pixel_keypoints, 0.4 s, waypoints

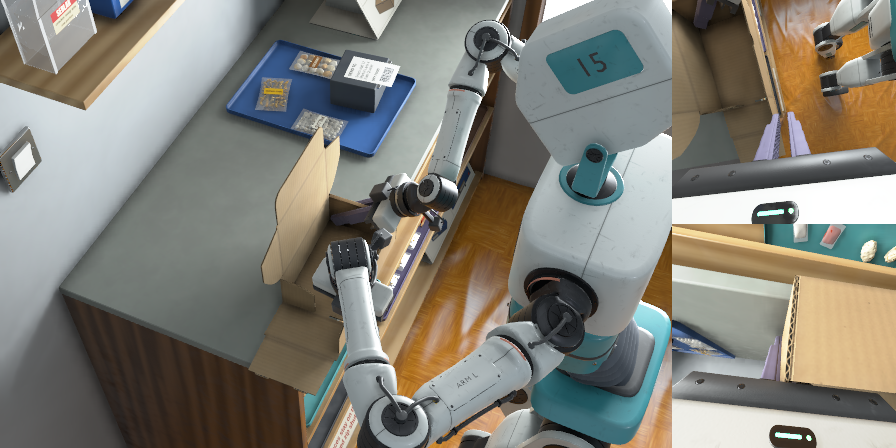R 9 -16 1874, -71 16 68, -40 71 -58, 9. L 37 173 1605, 6 46 89, 87 40 -27, 15. Base. Camera 2309, -1 -64 -77

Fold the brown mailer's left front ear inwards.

R545476504504484502500493505 L507637534532680530496659536 B500500500
